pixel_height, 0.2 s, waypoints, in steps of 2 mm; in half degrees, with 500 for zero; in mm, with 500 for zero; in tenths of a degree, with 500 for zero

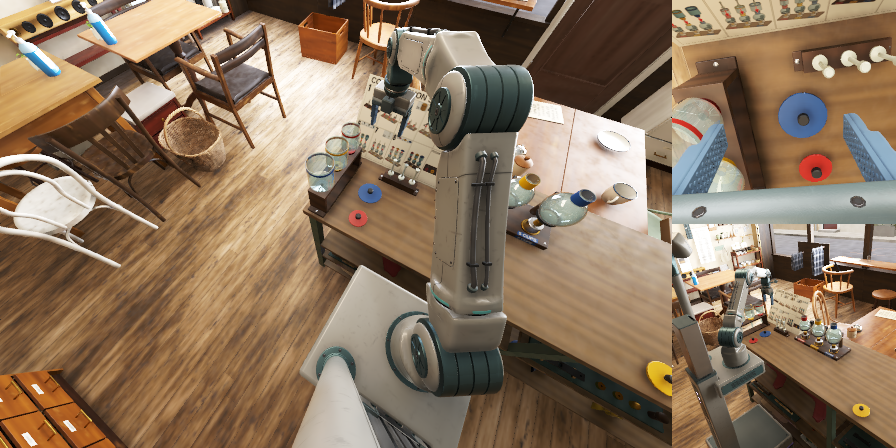R 166 507 613, 1 100 1, 83 0 -56, 89. Base. Camera 1521, 0 89 45, 100 0 0

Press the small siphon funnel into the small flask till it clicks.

R369121507500496500500
